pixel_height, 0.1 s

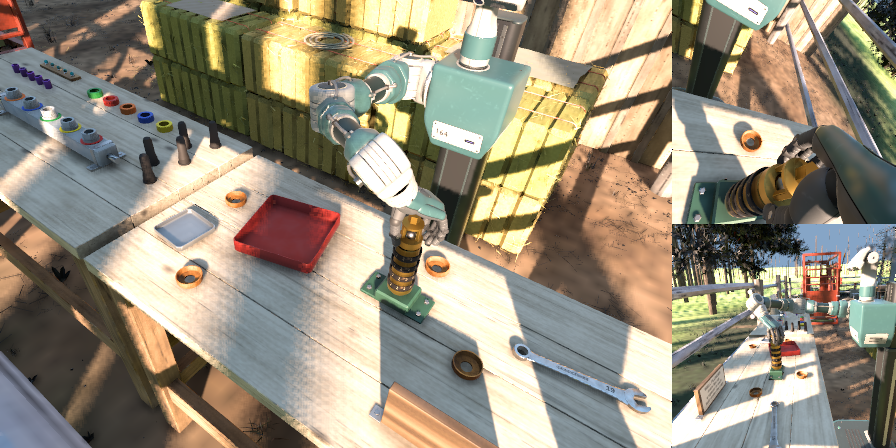R 171 550 616, 0 100 -1, 90 0 44, 44, tips 15 17 125, 22 76 126, 4 76 126, -12 70 122, -28 72 109. Base. Camera 731, 3 65 76, 100 -5 0

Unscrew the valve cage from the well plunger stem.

R410234182500557500504t501499500i500503500m500504500r500504500l500505500 B500500500
